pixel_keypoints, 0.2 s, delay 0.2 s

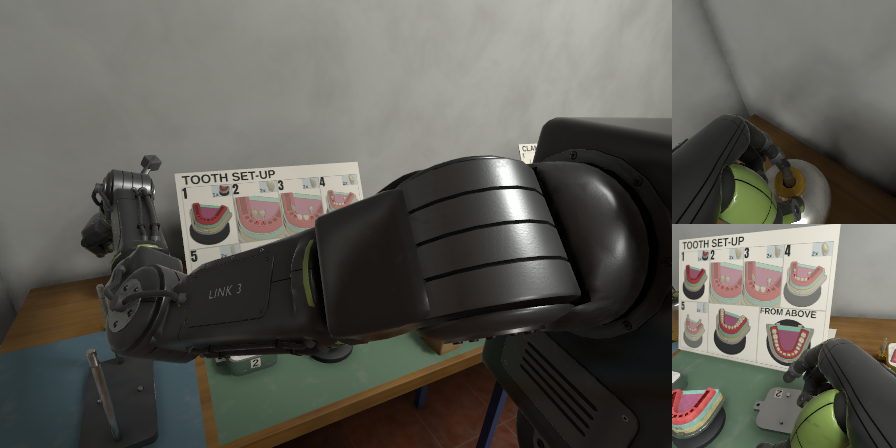R 155 85 677, -69 72 6, -43 -47 77, 44, tips 15 6 125, 15 87 126, 6 44 75, -10 40 66, -22 39 59. L -439 50 746, 1 63 78, 99 9 -8, 14, tips 15 -27 124, 16 -68 125, 6 -44 66, -9 -40 58, -21 -39 53. Base. Camera 482, 4 -91 -41

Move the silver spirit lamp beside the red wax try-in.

R624497499589578503571552496t500500500i500500500m500500500r501500500l500500500 L260427405303498411295495416t503480494i502520494m500499497r499499498l500499499 B500500500
